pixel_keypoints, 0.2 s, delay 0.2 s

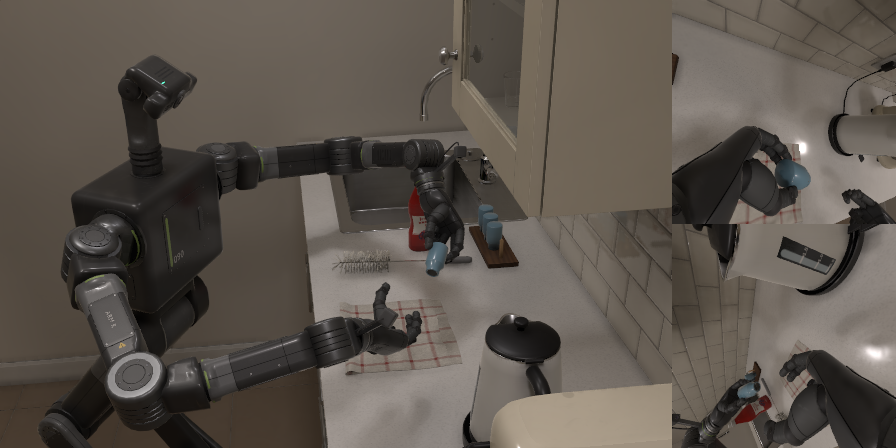R 115 146 1458, 25 -57 78, 63 71 32, 64, tips 15 7 124, 24 86 125, 7 87 125, -10 40 66, -21 39 60. L 210 55 1630, -32 75 -58, -73 -59 -36, 30, tips 13 -22 124, 24 -68 125, 6 -67 126, -10 -43 56, -22 -41 51. Base. Camera 1875, -4 -89 -45

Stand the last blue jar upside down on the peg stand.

R548686500548596501574639500t500500500i500500500m500500500r500500500l500500500 L628445514612517533623526532t503483496i499507498m500509497r500500500l500500500 B500500500
